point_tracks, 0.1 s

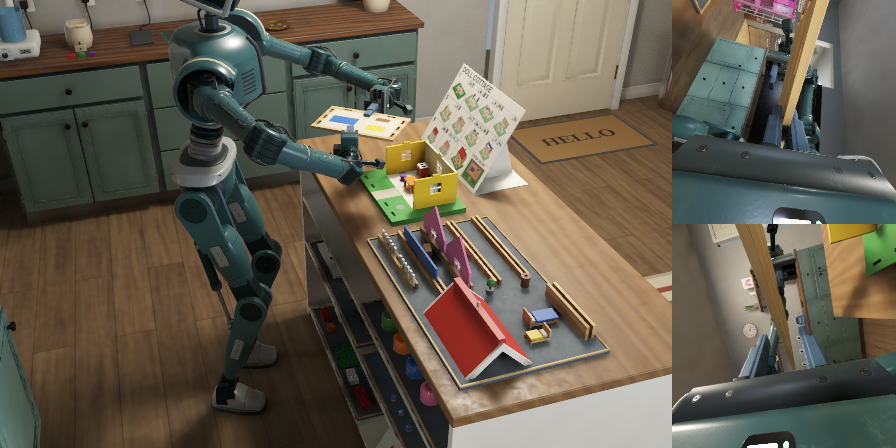R 41 -249 2159, 3 -53 85, 2 85 53, 41. L 95 -320 2263, -40 50 -77, -2 -84 -54, 8. Base. Camera 1213, -2 -84 -54
0: (348.6, 154.9, 2.058)
1: (349.3, 126.0, 2.143)
2: (349.5, 145.5, 2.176)
10: (381.1, 100.9, 2.354)
11: (366.8, 111.8, 2.255)
12: (366.8, 120.3, 2.270)
base: (0.000, 0.000, 0.000)

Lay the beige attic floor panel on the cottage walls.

0: (352.1, 150.7, 2.077)
1: (352.9, 123.6, 2.165)
2: (353.1, 140.6, 2.193)
10: (381.2, 100.9, 2.355)
11: (366.9, 112.7, 2.257)
12: (366.9, 119.0, 2.268)
